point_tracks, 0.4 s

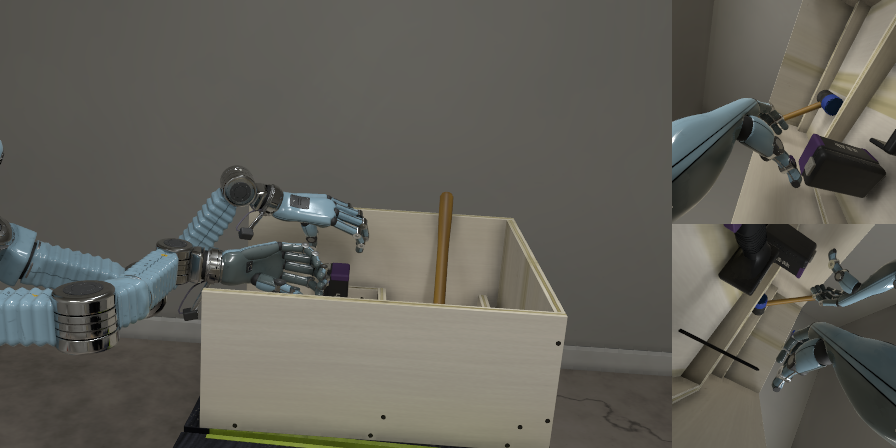R -51 122 1580, 71 39 -58, 68 -19 71, 34, tips 16 64 127, 25 114 127, 6 115 127, -11 116 122, -27 118 106. L -5 47 1841, 17 68 71, -99 9 14, 90, tips 16 -36 127, 25 -142 127, 6 -142 127, -11 -143 122, -28 -146 106. Camera 766, 6 -96 -28
0: (261.9, 263.2, 1.650)
1: (295.6, 295.0, 1.561)
2: (317.0, 287.5, 1.599)
3: (0.016, 0.064, 0.127)
4: (0.025, 0.114, 0.127)
5: (0.006, 0.115, 0.127)
6: (-0.011, 0.116, 0.122)
7: (-0.027, 0.118, 0.106)
10: (322.4, 205.4, 1.756)
11: (306.9, 247.9, 1.849)
12: (358.6, 243.1, 1.833)
13: (0.016, -0.036, 0.127)
14: (0.025, -0.142, 0.127)
15: (0.006, -0.142, 0.127)
16: (-0.011, -0.143, 0.122)
17: (-0.028, -0.146, 0.106)

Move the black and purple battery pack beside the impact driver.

0: (263.3, 267.9, 1.656)
1: (297.3, 297.3, 1.564)
2: (318.4, 290.5, 1.603)
3: (0.016, 0.063, 0.126)
4: (0.025, 0.115, 0.127)
7: (-0.027, 0.119, 0.106)
10: (325.8, 210.5, 1.748)
11: (308.5, 251.3, 1.843)
12: (360.7, 249.1, 1.826)
13: (0.016, -0.035, 0.126)
15: (0.006, -0.143, 0.127)
16: (-0.011, -0.143, 0.123)
